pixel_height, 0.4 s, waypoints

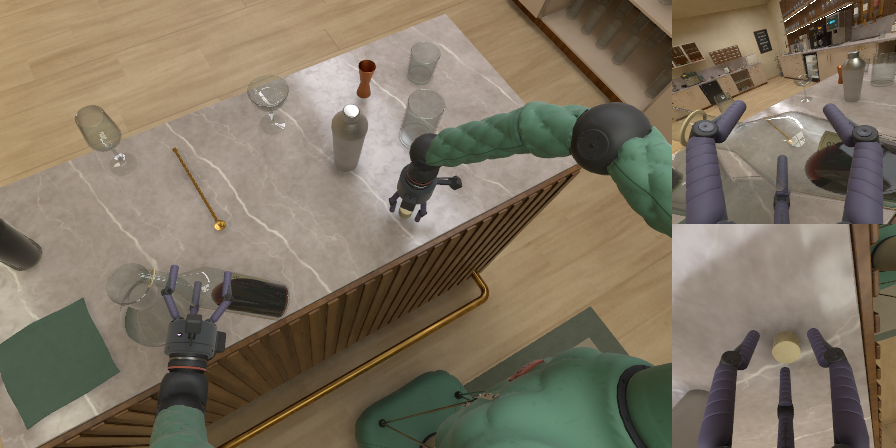R 215 1021 524, 0 100 0, 60 0 -80, 63. L -221 822 274, 1 0 100, 98 -21 -1, 93. Camera 1047, 3 91 42, 100 -4 0

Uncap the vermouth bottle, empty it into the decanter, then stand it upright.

R407206026500500500500 L199274226500500498491
